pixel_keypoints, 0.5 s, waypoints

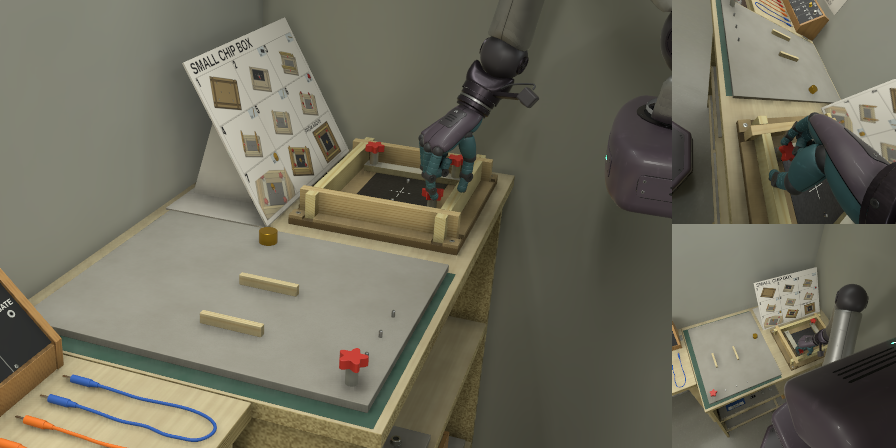R 186 -59 1503, 2 90 44, -88 23 -42, 26, tips 15 17 124, 16 74 125, 6 44 74, -10 40 66, -22 39 60. Base. Camera 630, 4 -91 -41

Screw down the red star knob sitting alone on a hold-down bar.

R603339511613434513589445509t500500500i498507500m500500500r500500500l500500500 B500500500
